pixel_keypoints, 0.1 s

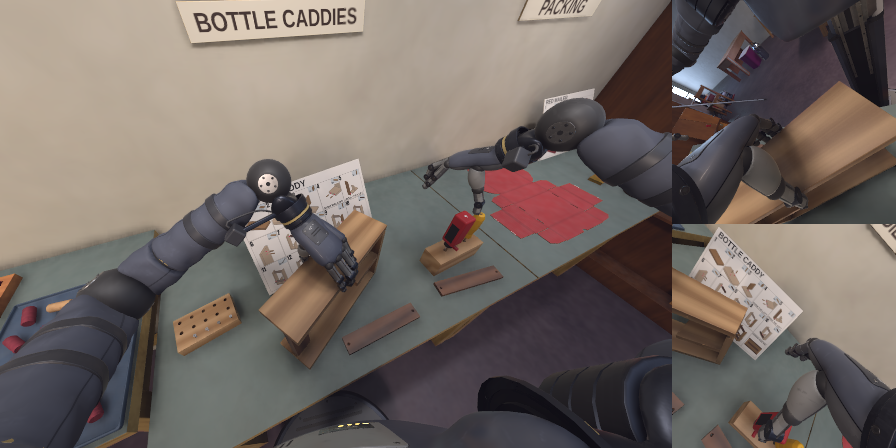R 266 -65 525, 0 68 73, -65 -56 51, 96, tips 15 -19 120, 21 108 123, 4 113 122, -13 113 118, -28 110 99. L -24 104 482, 7 63 78, -80 -42 42, 95, tips 15 11 123, 21 -99 125, 4 -99 126, -13 -100 122, -28 -96 106. Base. Head -12 47. Camera 655, 0 -68 -73

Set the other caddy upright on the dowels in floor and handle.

R634386500t500500500i501505498m500500500r500499501l500500499 L480520487470552484507587496t500462503i500522502m500511500r500505501l500500500 B500500500
